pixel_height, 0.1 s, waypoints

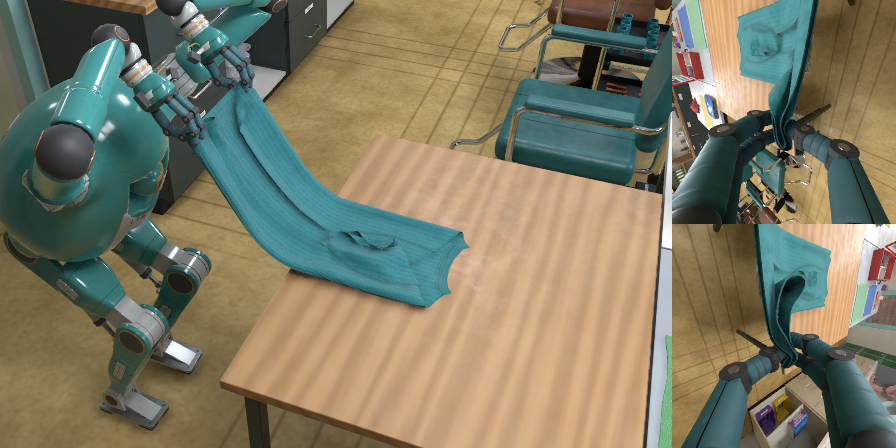R -286 821 1256, 61 76 -23, 71 -65 -28, 0, tips 0 -3 145, 12 10 147, -12 10 148. L -204 820 1460, 60 77 -23, -72 64 27, 0, tips 0 7 142, 12 -10 145, -12 -9 145. Base. Camera 1211, 0 64 77, 100 -1 0

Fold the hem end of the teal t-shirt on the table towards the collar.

R191136390t500527482i500476488m500475487 L242085391t500481489i500519491m500517492 B507499500
